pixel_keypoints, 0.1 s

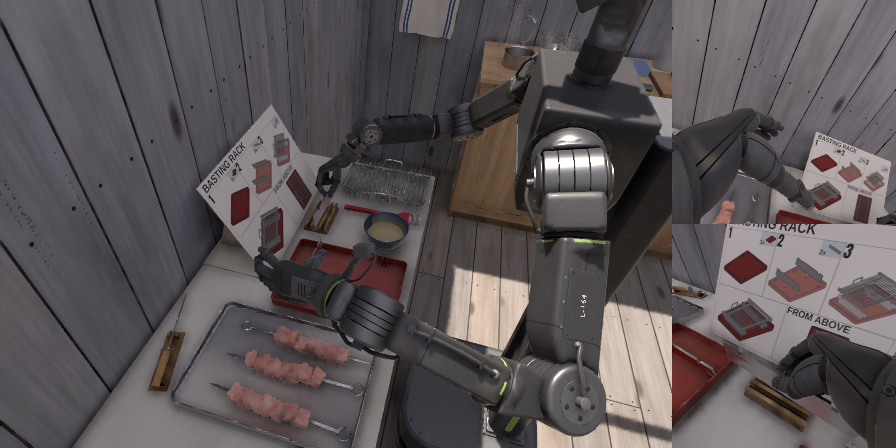R -21 -86 1209, -5 98 18, -98 -8 16, 0, tips 14 35 104, 18 48 104, 4 46 101, -8 34 55, -18 33 50. L -73 49 705, -14 -35 93, 99 1 16, 81, tips 13 10 103, 18 -89 104, 3 -90 105, -11 -90 102, -24 -88 86. Base. Camera 858, 1 -73 -68

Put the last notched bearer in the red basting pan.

R494390498t501510497i500495498m500496498r500500500l500500500 L459595500485542500425542500t500500500 B500500500
